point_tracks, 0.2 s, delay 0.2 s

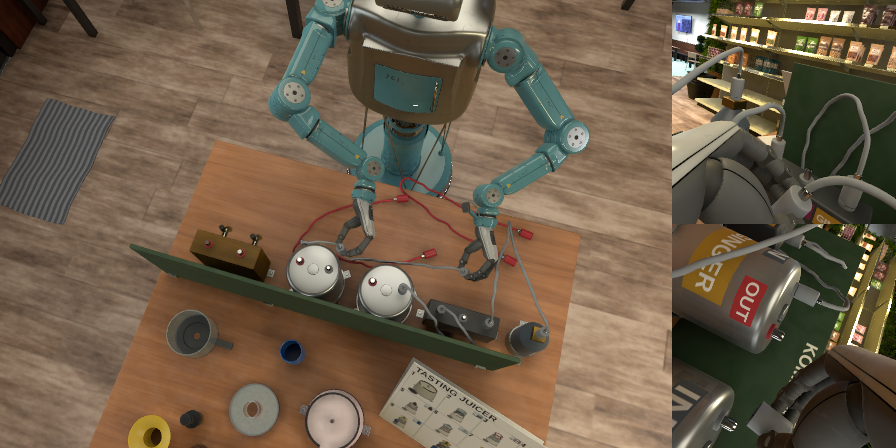R 18 64 1443, -72 68 14, 61 72 -33, 17, tips 17 30 124, 21 63 125, 4 62 125. L 362 135 1490, -59 73 33, -61 -68 41, 17, tips 10 -29 124, 22 -59 124, 6 -62 125. Base. Camera 2409, -5 -32 -94
0: (374.1, 216.5, 1.426)
1: (337.4, 241.6, 1.449)
2: (345.8, 251.6, 1.437)
3: (0.017, 0.030, 0.124)
4: (0.021, 0.063, 0.125)
5: (0.004, 0.062, 0.125)
10: (494.6, 240.2, 1.450)
11: (460.2, 266.6, 1.498)
12: (469.6, 276.1, 1.483)
13: (0.010, -0.029, 0.124)
14: (0.022, -0.059, 0.124)
15: (0.006, -0.062, 0.125)
base: (0.000, 0.000, 0.000)

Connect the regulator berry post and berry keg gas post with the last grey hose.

0: (366.7, 221.1, 1.422)
1: (332.3, 250.5, 1.424)
2: (338.0, 256.2, 1.417)
3: (0.021, 0.077, 0.096)
4: (0.020, 0.030, 0.108)
5: (0.005, 0.044, 0.116)
10: (499.2, 246.8, 1.447)
11: (470.9, 281.2, 1.463)
12: (477.8, 285.8, 1.456)
13: (0.022, -0.081, 0.094)
14: (0.019, -0.029, 0.108)
15: (0.005, -0.039, 0.115)
